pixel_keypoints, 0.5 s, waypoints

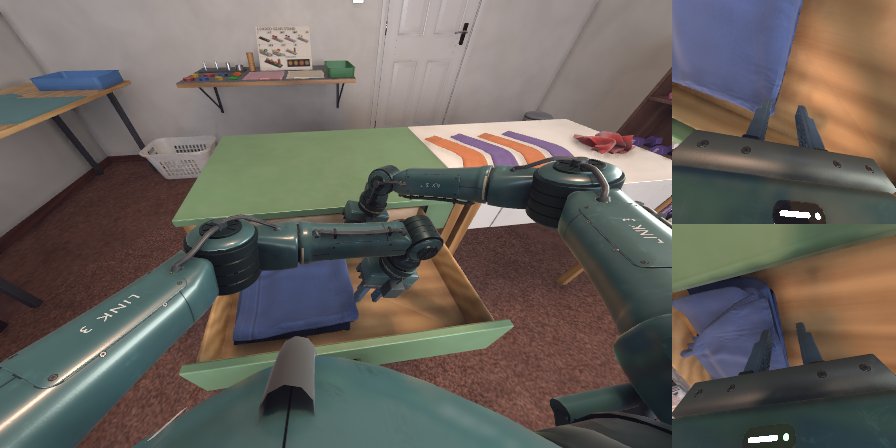R 46 43 651, -32 69 65, 93 12 33, 34. L 72 166 517, -34 68 65, 93 13 34, 34. Base. Head -9 43. Camera 553, 0 -73 -68

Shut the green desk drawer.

R534470488511516496529518491 L559557482547601488525602494 B500500500
